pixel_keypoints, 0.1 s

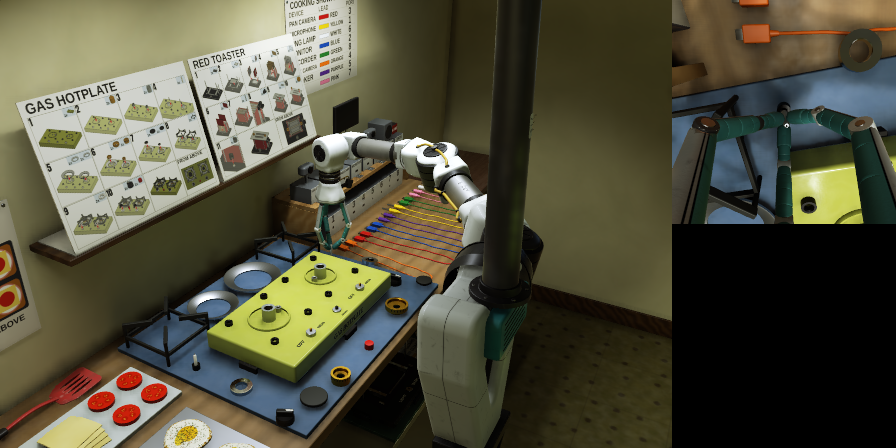R -15 62 1802, 1 90 44, 31 41 -86, 3, tips 0 -6 199, 8 5 199, -7 4 199. Base. Camera 914, -1 -90 -44

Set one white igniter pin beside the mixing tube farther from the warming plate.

R492447479492503478494507482t500504499i494496498m506496498 B500500500
